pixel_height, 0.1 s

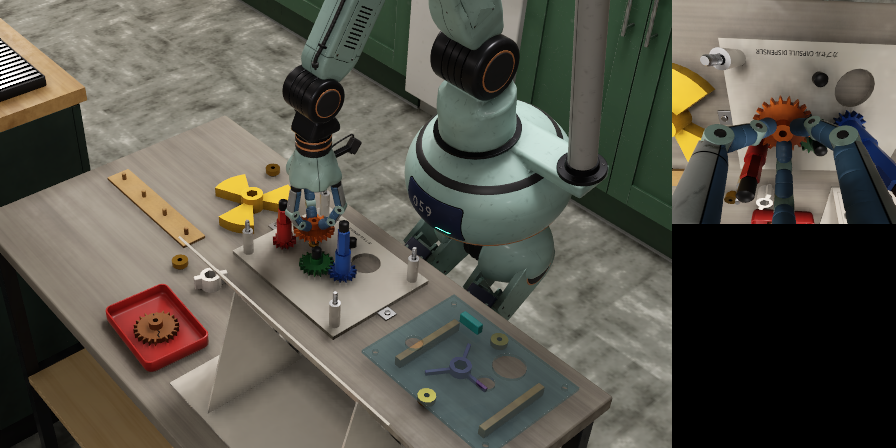R -18 1060 1334, 1 100 0, 21 0 -98, 16, tips 0 -18 145, 13 8 145, -13 8 145. Base. Camera 1115, 1 63 78, 100 -2 0

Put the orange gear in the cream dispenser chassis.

R313221051500500500485t500506498i493495497m507496497 B500500500
